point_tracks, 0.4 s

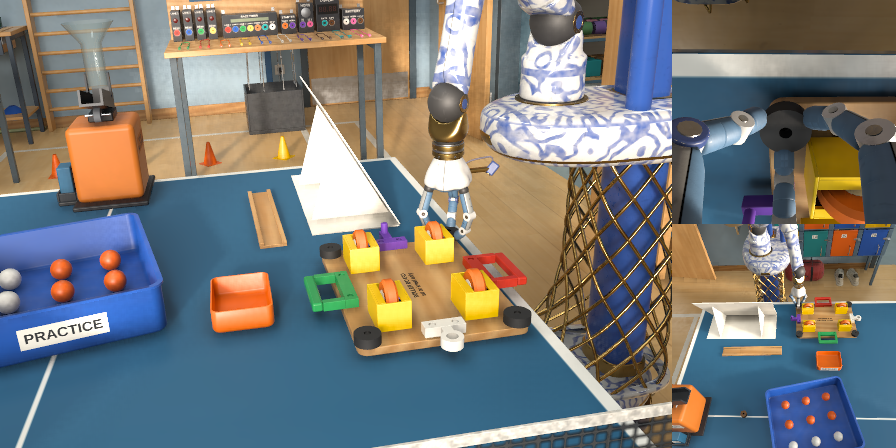R 221 10 1355, 6 93 37, -34 37 -86, 33, tips 0 -24 145, 22 13 146, -21 12 146. Base. Camera 566, -5 -93 -37
0: (447.2, 169.7, 1.311)
1: (449.9, 223.0, 1.378)
2: (444.5, 233.1, 1.333)
3: (0.000, -0.024, 0.145)
4: (0.022, 0.013, 0.146)
5: (-0.021, 0.012, 0.146)
base: (0.000, 0.000, 0.000)

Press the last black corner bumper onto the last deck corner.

0: (447.1, 173.6, 1.314)
1: (449.0, 228.1, 1.375)
2: (445.2, 235.4, 1.342)
3: (0.000, 0.008, 0.126)
4: (-0.019, -0.011, 0.112)
5: (0.020, -0.009, 0.114)
